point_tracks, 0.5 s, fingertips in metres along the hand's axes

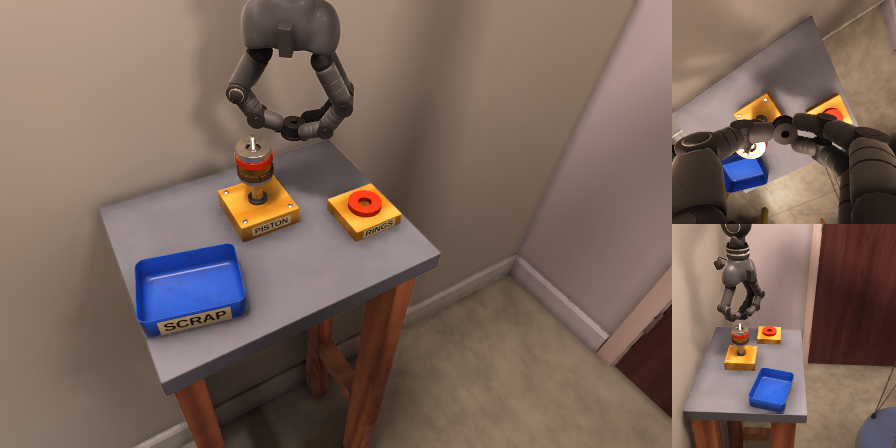R -57 -126 620, -5 72 70, 100 8 -1, 19, tips 0 -22 158, 15 19 160, -15 20 160. Camera 476, 5 -71 -70
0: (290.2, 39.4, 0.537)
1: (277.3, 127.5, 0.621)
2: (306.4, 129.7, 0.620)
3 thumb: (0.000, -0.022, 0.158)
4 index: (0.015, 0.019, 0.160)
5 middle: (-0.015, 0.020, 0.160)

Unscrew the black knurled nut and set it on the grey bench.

0: (320.9, 63.6, 0.581)
1: (314.4, 139.5, 0.672)
2: (322.6, 148.3, 0.657)
3 thumb: (0.000, -0.016, 0.156)
4 index: (0.015, 0.012, 0.156)
5 middle: (-0.015, 0.012, 0.157)
